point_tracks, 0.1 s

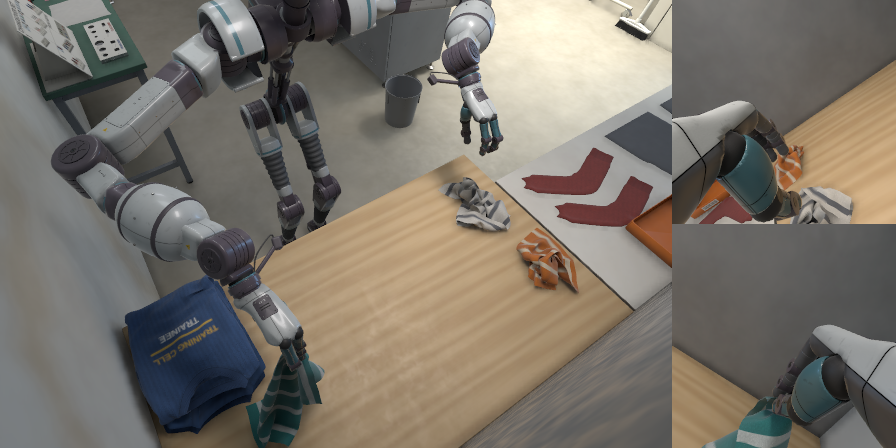R -82 265 840, 22 78 59, 53 41 -74, 0, tips 22 44 154, 30 61 154, 7 61 153. L 418 -239 1231, 14 76 63, -43 -53 73, 56, tips 21 -19 153, 30 -96 155, 6 -96 154. Base. Camera 1971, 0 -56 -83
0: (276.8, 315.3, 0.769)
1: (292.4, 350.3, 0.847)
2: (296.9, 356.6, 0.832)
3: (0.022, 0.044, 0.154)
4: (0.030, 0.061, 0.154)
5: (0.007, 0.061, 0.153)
10: (478.6, 104.8, 1.155)
11: (466.8, 138.0, 1.259)
12: (484.2, 147.8, 1.203)
13: (0.021, -0.019, 0.153)
14: (0.030, -0.096, 0.155)
15: (0.006, -0.096, 0.154)
base: (0.000, 0.000, 0.000)

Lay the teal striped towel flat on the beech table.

0: (279.4, 312.0, 0.769)
1: (295.1, 347.1, 0.847)
2: (299.8, 353.3, 0.833)
3: (0.025, 0.076, 0.141)
4: (0.029, 0.042, 0.146)
5: (0.007, 0.054, 0.150)
10: (478.9, 105.7, 1.153)
11: (467.1, 139.0, 1.256)
12: (484.1, 148.9, 1.200)
13: (0.021, -0.020, 0.153)
14: (0.030, -0.096, 0.154)
base: (0.000, 0.000, 0.001)
